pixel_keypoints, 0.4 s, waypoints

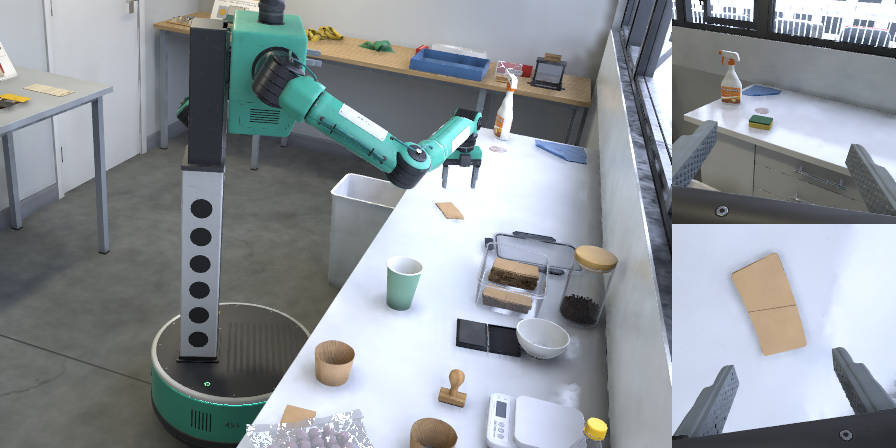R 386 -126 2195, -4 88 47, 100 0 7, 80. L -67 -615 2592, 98 13 13, 4 51 -86, 110. Base. Camera 920, 10 -89 -44

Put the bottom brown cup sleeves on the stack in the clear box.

R621404526601456521627456527 L449244500481260500481244500 B500500500
